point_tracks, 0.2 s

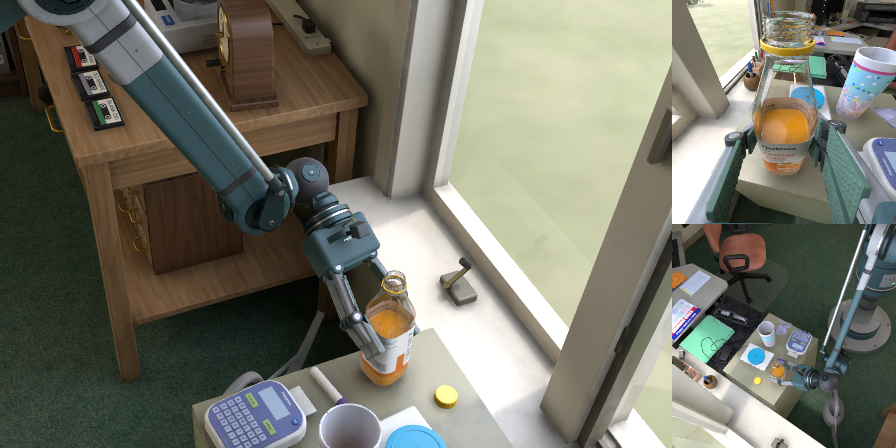R 91 186 1457, 48 86 -17, -81 36 -46, 70. Camera 1233, 6 -73 -68
0: (354.6, 271.2, 1.477)
1: (409.4, 321.7, 1.477)
2: (367.7, 344.1, 1.436)

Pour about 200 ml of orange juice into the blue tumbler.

0: (354.3, 273.1, 1.479)
1: (407.0, 324.6, 1.480)
2: (368.1, 345.5, 1.442)
